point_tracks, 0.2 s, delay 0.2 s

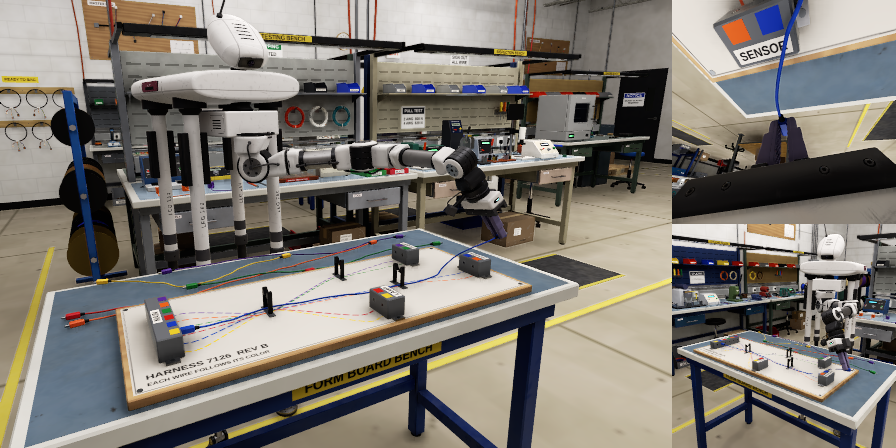R 435 23 1178, 53 80 27, -39 -5 92, 11. Base. Camera 437, -1 -97 -25
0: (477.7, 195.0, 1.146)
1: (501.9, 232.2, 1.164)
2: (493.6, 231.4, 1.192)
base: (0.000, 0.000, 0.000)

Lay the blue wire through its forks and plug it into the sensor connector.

0: (461.5, 192.2, 1.074)
1: (479.0, 234.1, 1.107)
2: (473.2, 232.8, 1.124)
